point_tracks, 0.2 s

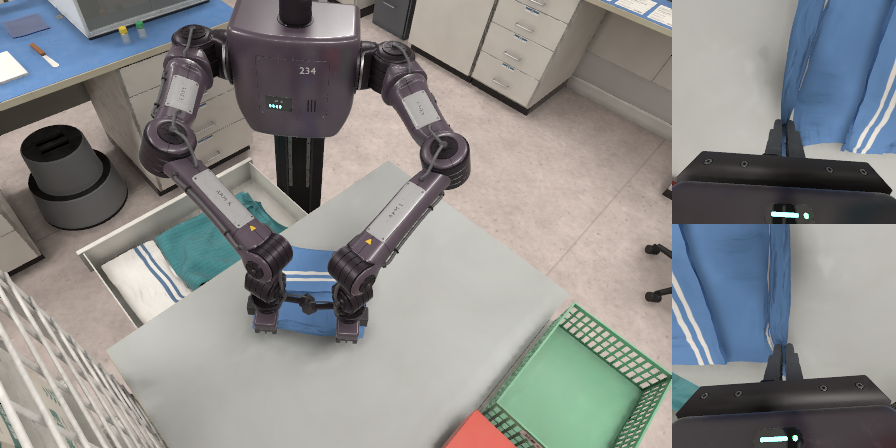R -157 238 1027, -8 59 80, -3 80 -59, 4. L 19 259 1027, -6 59 81, 3 -81 59, 5. Base. Camera 1816, 7 -61 -79
0: (266.9, 300.2, 0.931)
1: (270.1, 317.8, 1.034)
2: (268.9, 327.3, 1.020)
10: (347.4, 309.8, 0.931)
11: (343.1, 326.2, 1.035)
12: (342.9, 336.2, 1.020)
base: (0.000, 0.000, 0.000)

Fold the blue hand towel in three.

0: (267.6, 287.9, 0.929)
1: (270.9, 308.0, 1.031)
2: (269.6, 318.1, 1.014)
10: (349.4, 298.2, 0.929)
11: (344.7, 318.2, 1.030)
12: (344.6, 326.0, 1.017)
